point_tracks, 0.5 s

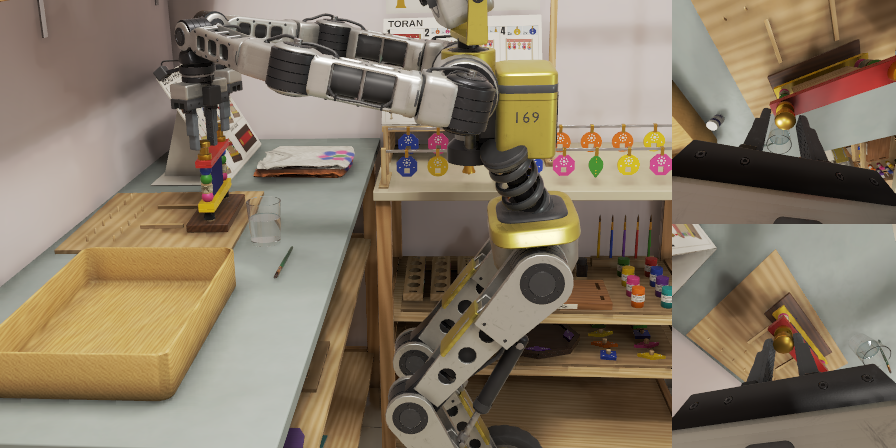R -253 -213 1985, 4 95 31, 88 12 -47, 27. L -262 -163 1833, 4 95 31, 61 -27 74, 37. Base. Camera 591, -4 -95 -31
0: (212.4, 67.4, 1.948)
1: (208.0, 122.8, 1.996)
2: (225.8, 124.3, 1.974)
10: (197.4, 80.1, 1.796)
11: (212.8, 137.7, 1.854)
12: (192.1, 143.5, 1.812)
base: (0.000, 0.000, 0.000)

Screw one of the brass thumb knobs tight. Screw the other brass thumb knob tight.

0: (212.8, 67.2, 1.949)
1: (204.8, 125.0, 1.974)
2: (229.7, 121.6, 1.998)
10: (198.1, 80.0, 1.797)
11: (200.5, 137.6, 1.859)
12: (205.9, 143.4, 1.808)
